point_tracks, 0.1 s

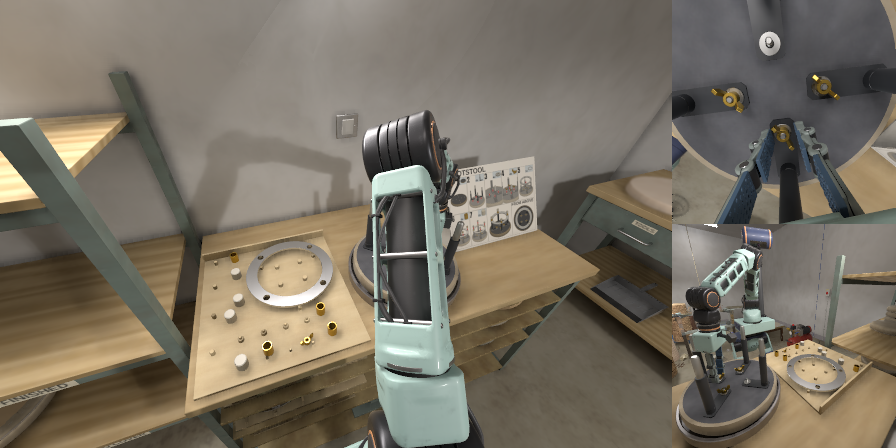R 278 101 820, 5 80 59, 32 -57 75, 32. Base. Camera 681, 0 -79 -61
0: (429.4, 224.5, 0.749)
1: (422.5, 260.5, 0.800)
2: (423.6, 249.5, 0.840)
base: (0.000, 0.000, 0.000)

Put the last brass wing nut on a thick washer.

0: (429.5, 224.4, 0.747)
1: (422.6, 260.7, 0.798)
2: (423.8, 249.2, 0.839)
